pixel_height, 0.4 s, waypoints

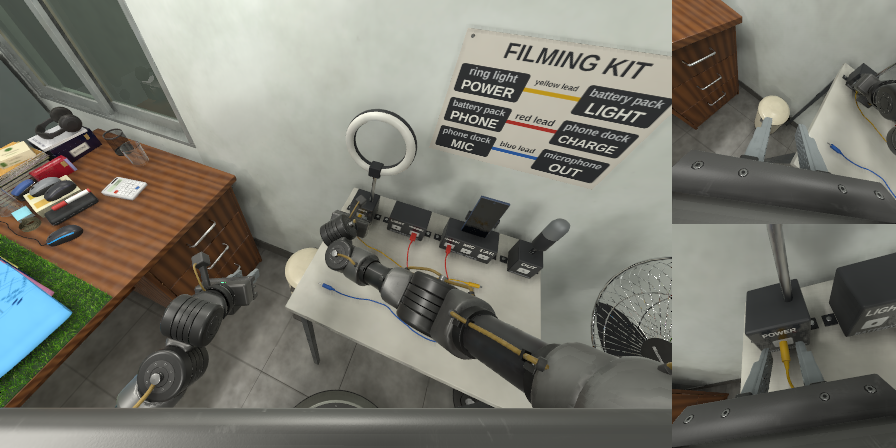R 72 700 564, 32 62 72, 91 0 -41, 34. L -217 602 308, 11 66 74, 99 -16 -1, 34. Base. Head 0 52. Camera 740, 0 79 61, 100 0 0

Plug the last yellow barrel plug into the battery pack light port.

R354212115509470496500 L246274138
